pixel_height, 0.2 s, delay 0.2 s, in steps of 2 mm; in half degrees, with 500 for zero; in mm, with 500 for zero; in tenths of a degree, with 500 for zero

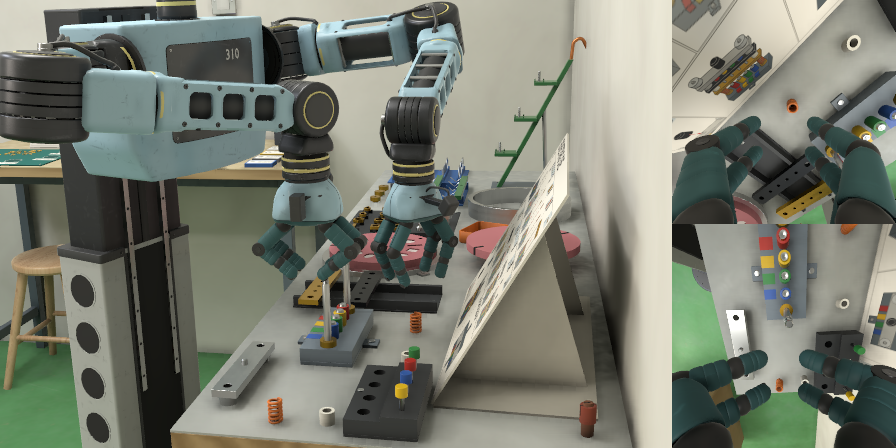R -43 352 1058, 1 100 0, 97 -1 -26, 26, tips 19 -21 109, 19 21 109, -19 21 109, -19 -20 109. L 102 395 1220, 0 100 1, -85 1 -52, 47, tips 19 32 131, 19 -32 131, -19 -32 131, -19 32 131. Base. Camera 1302, -1 25 97, 100 4 0

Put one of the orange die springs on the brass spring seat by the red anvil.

R279295477500512501501t500500500i500500500m500500500r500500500 L407291438499504500499t500500500i500500500m500500500r500500500 B500500500
